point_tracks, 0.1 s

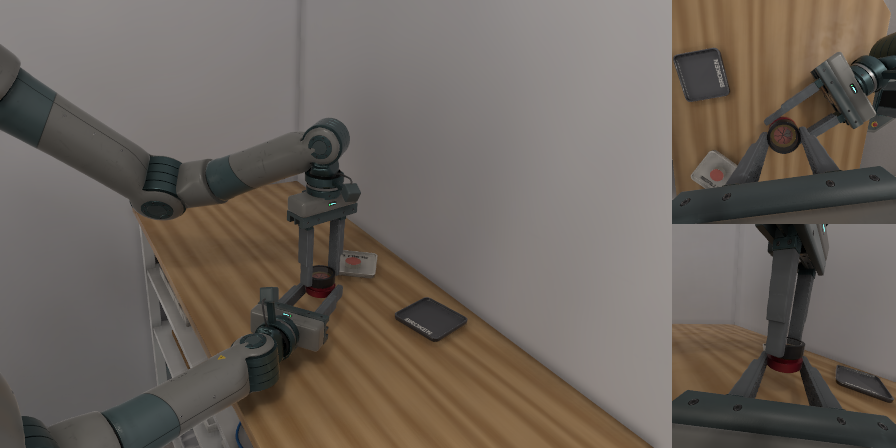R -28 126 1050, 37 -33 87, 93 20 -32, 56. L -30 94 1028, -5 91 41, -75 24 -62, 57. Base. Camera 1433, 5 -91 -41
0: (293.8, 317.4, 0.946)
1: (303.0, 283.1, 1.062)
2: (339.0, 292.3, 1.037)
10: (321.8, 214.6, 0.978)
11: (303.4, 278.2, 1.004)
12: (334.3, 266.5, 1.051)
base: (0.000, 0.000, 0.000)

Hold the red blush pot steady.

0: (293.8, 317.3, 0.946)
1: (305.3, 283.5, 1.060)
2: (336.6, 291.5, 1.039)
10: (320.3, 202.8, 0.979)
11: (303.4, 265.3, 1.010)
12: (332.1, 256.6, 1.047)
